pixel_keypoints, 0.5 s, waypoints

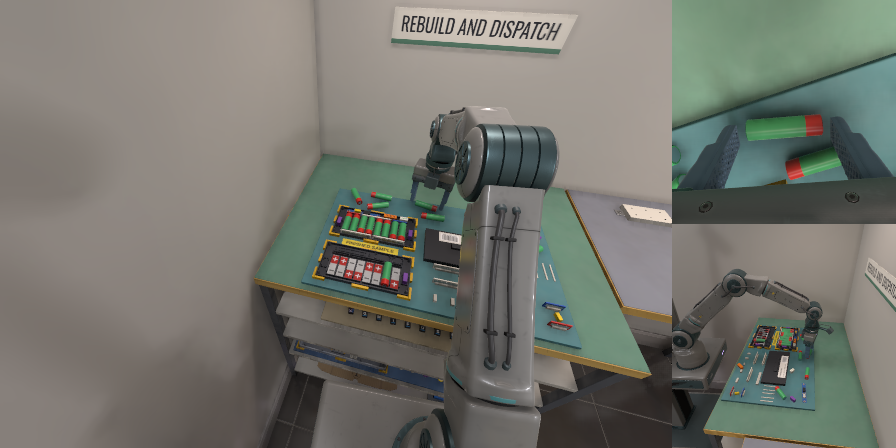R 271 -68 832, 1 70 71, 87 34 -35, 75. Base. Camera 586, 0 -70 -72

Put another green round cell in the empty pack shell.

R599416505574459504605474504
